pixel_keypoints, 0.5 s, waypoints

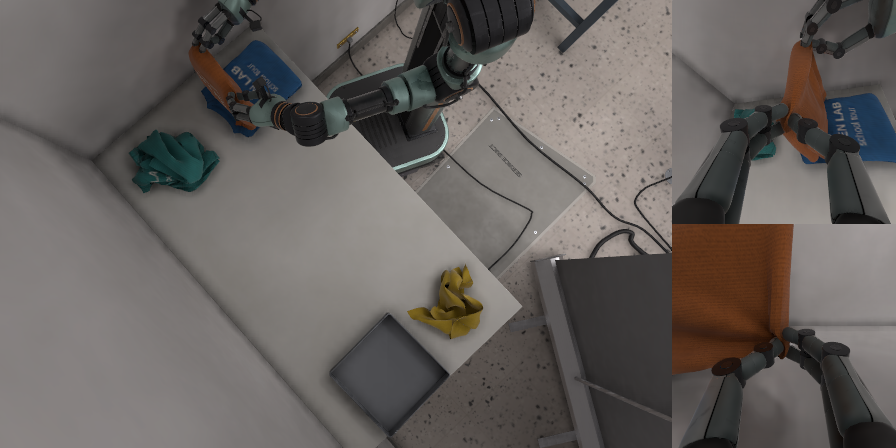R -315 -424 1118, -67 74 6, -9 0 -100, 0, tips 0 -8 144, 12 6 147, -12 7 146. L -231 -289 1100, -76 -36 55, 63 -64 45, 0, tips 0 12 145, 12 -4 147, -12 -5 147. Base. Camera 1322, 0 -10 -99

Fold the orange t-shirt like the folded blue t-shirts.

R399172494367232494364227494t500526484i500475486m500478488 L435330494403309494397316494t500472484i500522487m500524487 B500500500
